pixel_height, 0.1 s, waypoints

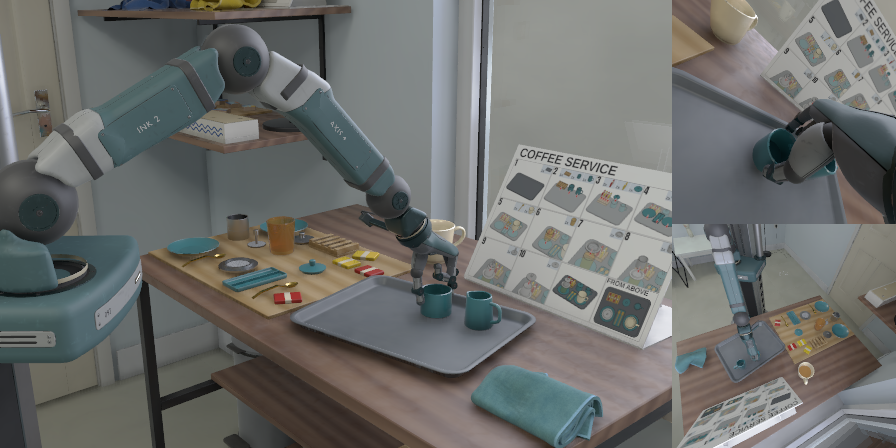R 171 544 1325, 0 100 0, 87 0 49, 34, tips 15 13 124, 15 79 125, 6 45 63. Base. Camera 586, -1 29 96, 100 2 0

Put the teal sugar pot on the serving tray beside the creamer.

R435293043500499500505t501495500i500504500m500499501 B499500500
